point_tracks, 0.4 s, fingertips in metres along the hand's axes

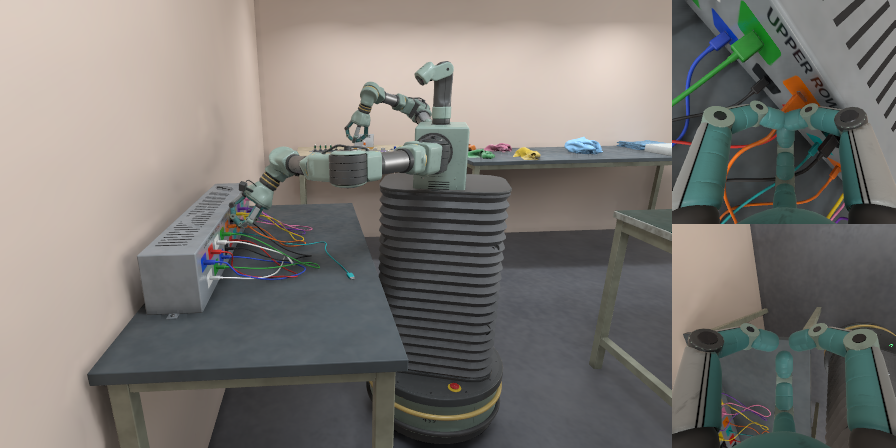R 81 -388 1971, -30 82 48, 77 50 -38, 13, tips 0 -14 132, 12 7 132, -13 8 133. L -298 4 1269, -59 80 7, -80 -59 -7, 0, tips 0 7 132, 7 -2 132, -6 -2 133. Base. Camera 487, -2 -95 -30
0: (360.6, 116.6, 1.913)
1: (349.5, 139.2, 1.977)
2: (355.0, 142.2, 1.964)
3 thumb: (0.000, -0.014, 0.132)
4 index: (0.012, 0.007, 0.132)
5 middle: (-0.013, 0.008, 0.133)
10: (260.0, 192.6, 1.261)
11: (234.3, 222.5, 1.269)
12: (239.7, 226.4, 1.270)
13 thumb: (0.000, 0.007, 0.132)
14 index: (0.007, -0.002, 0.132)
15 middle: (-0.006, -0.002, 0.133)
base: (0.000, 0.000, 0.000)

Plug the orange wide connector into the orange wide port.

0: (360.5, 116.6, 1.913)
1: (349.4, 139.2, 1.977)
2: (354.9, 142.2, 1.964)
3 thumb: (0.000, -0.015, 0.132)
5 middle: (-0.012, 0.008, 0.133)
10: (256.5, 192.7, 1.259)
11: (228.2, 220.7, 1.266)
12: (238.6, 228.3, 1.268)
13 thumb: (0.000, -0.010, 0.117)
14 index: (-0.016, 0.010, 0.108)
15 middle: (0.019, 0.011, 0.106)
